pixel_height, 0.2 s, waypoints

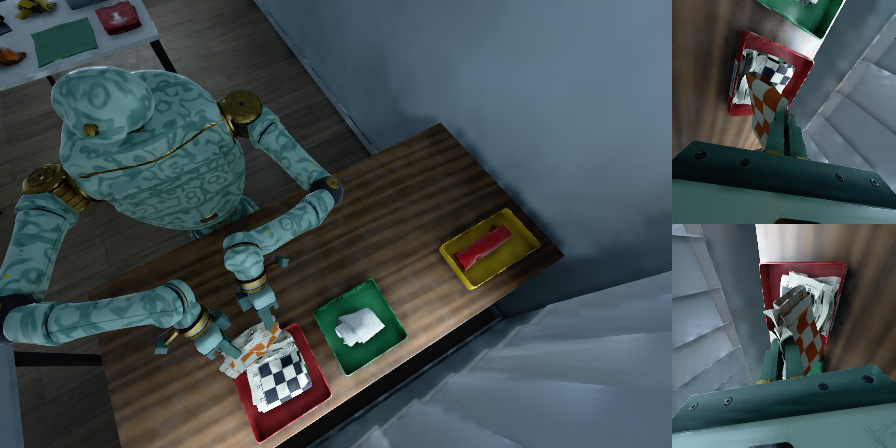R -242 774 27, 42 82 -39, -56 57 60, 6. L -169 773 90, 15 78 -60, 57 -57 -60, 3. Base. Camera 1005, 0 91 42, 100 0 0

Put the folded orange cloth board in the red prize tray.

R237359229495506491499 L273332229493506491497 B500500500
